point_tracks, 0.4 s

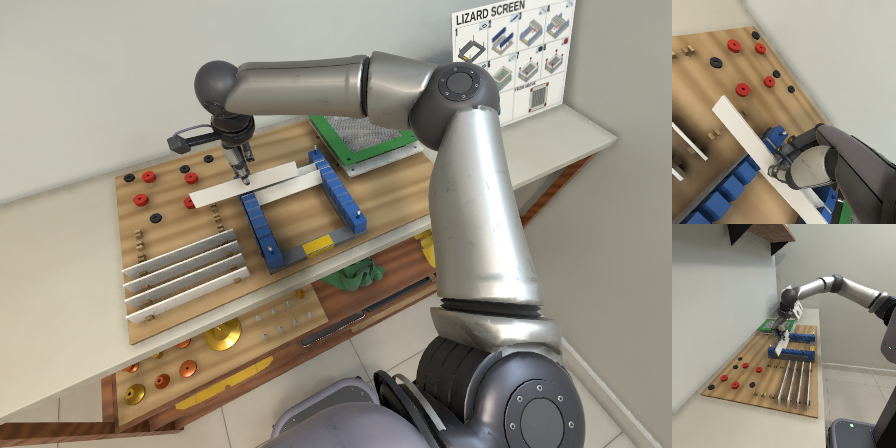R -179 -90 566, 14 77 62, -42 -52 74, 0, tips 13 33 104, 19 45 105, 5 45 105, -8 36 47. Base. Head -27 56. Camera 1415, 0 -56 -83
0: (219.9, 115.9, 0.492)
1: (244.8, 179.1, 0.559)
2: (242.9, 175.1, 0.574)
3: (0.013, 0.033, 0.104)
4: (0.019, 0.045, 0.105)
5: (0.005, 0.045, 0.105)
6: (-0.008, 0.036, 0.047)
base: (0.000, 0.000, 0.000)
head: (-0.464, 0.970)

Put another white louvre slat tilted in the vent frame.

0: (262.7, 105.4, 0.540)
1: (283.2, 166.9, 0.590)
2: (280.9, 164.8, 0.607)
3: (0.014, 0.048, 0.099)
4: (0.018, 0.039, 0.103)
5: (0.005, 0.038, 0.101)
